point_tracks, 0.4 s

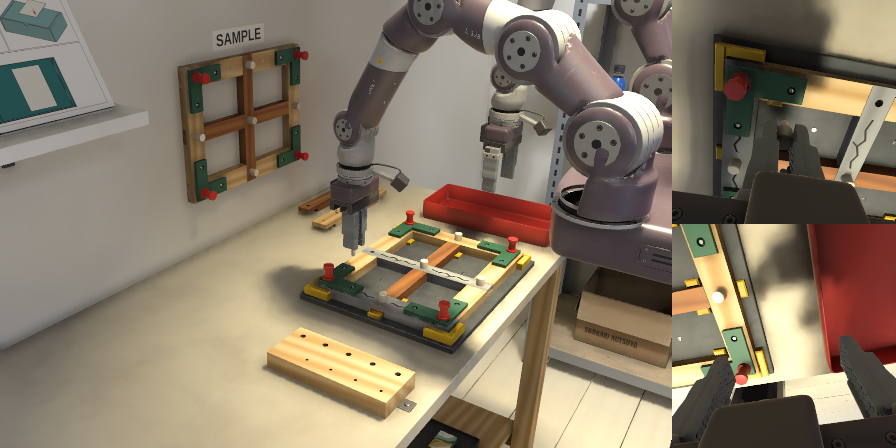R 349 -97 1470, -1 92 40, 56 -33 76, 94. L 34 31 1300, -1 92 40, 57 -33 75, 14. Base. Camera 647, 2 -91 -40
0: (503.8, 123.5, 1.422)
1: (487.1, 185.4, 1.427)
2: (507.3, 170.8, 1.514)
10: (354.2, 179.6, 1.252)
11: (357.9, 236.1, 1.313)
12: (348.2, 242.3, 1.287)
base: (0.000, 0.000, 0.000)

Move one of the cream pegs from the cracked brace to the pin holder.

0: (503.9, 123.5, 1.422)
1: (487.1, 185.5, 1.427)
2: (507.3, 170.8, 1.514)
10: (332.6, 205.6, 1.168)
11: (335.2, 266.3, 1.223)
12: (328.8, 270.5, 1.208)
